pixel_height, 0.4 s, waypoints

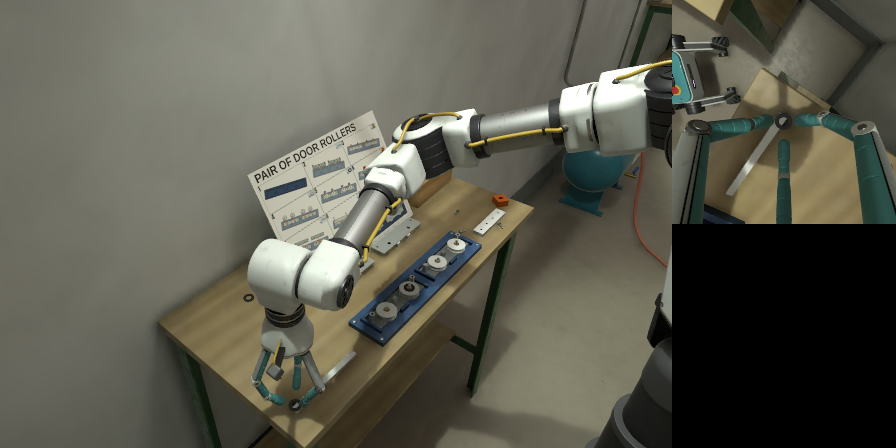R -83 762 529, 0 100 0, -79 0 61, 29, tips 0 -21 199, 18 10 199, -18 10 199. Base. Camera 801, -1 60 80, 100 1 0

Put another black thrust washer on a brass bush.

R293402016500500500499t500500500i500500500m500500500 B500500500
